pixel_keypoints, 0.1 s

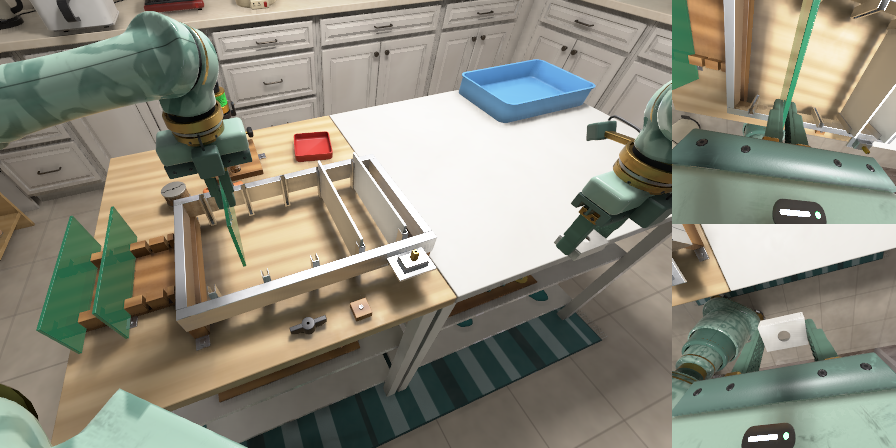R 373 22 460, 2 66 75, 94 -27 22, 55. L -178 -40 491, 1 67 74, 94 -26 23, 5. Base. Camera 544, -1 -67 -74

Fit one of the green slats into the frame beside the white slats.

R804428499729530502761511497 L401347510426445509413449511
